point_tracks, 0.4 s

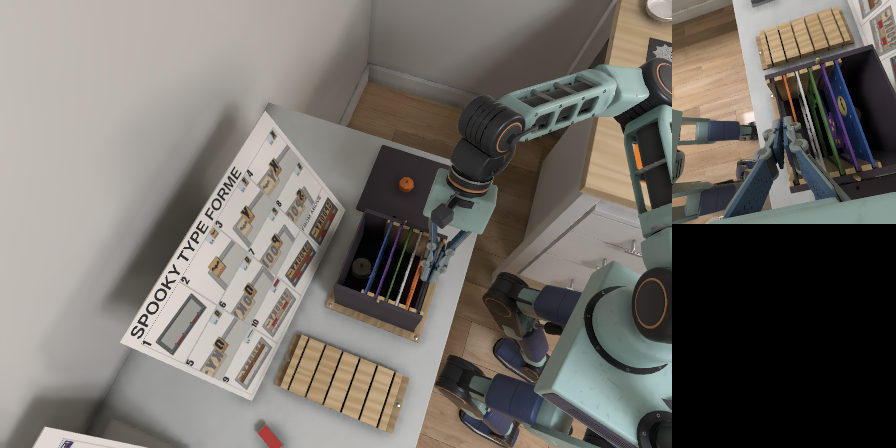R 167 81 802, -16 77 61, -93 -33 16, 2. Base. Camera 892, -1 -40 -91
0: (452.4, 215.9, 0.729)
1: (436.3, 271.6, 0.801)
2: (424.4, 267.3, 0.804)
base: (0.000, 0.000, 0.000)

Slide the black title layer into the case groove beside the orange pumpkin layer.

0: (452.2, 216.4, 0.730)
1: (435.7, 271.6, 0.802)
2: (424.7, 267.7, 0.805)
